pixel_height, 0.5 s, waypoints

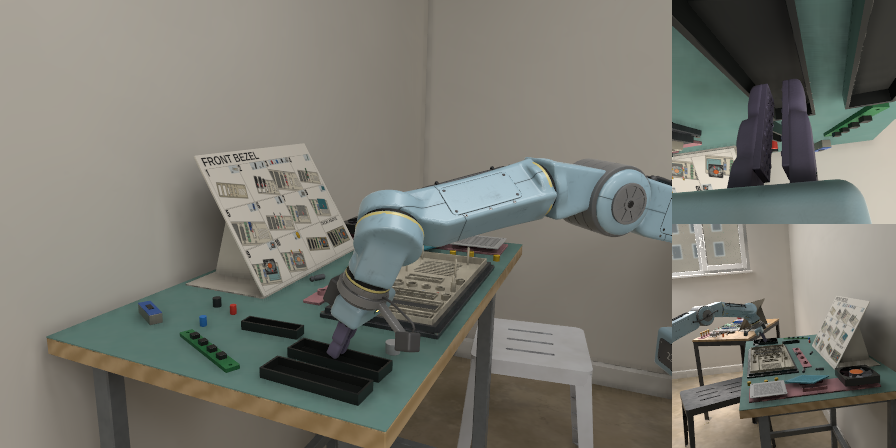R 1 324 712, -34 92 21, -53 0 -85, 8. Base. Camera 352, 0 21 98, 100 0 0

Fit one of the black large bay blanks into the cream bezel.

R335353018500500500511
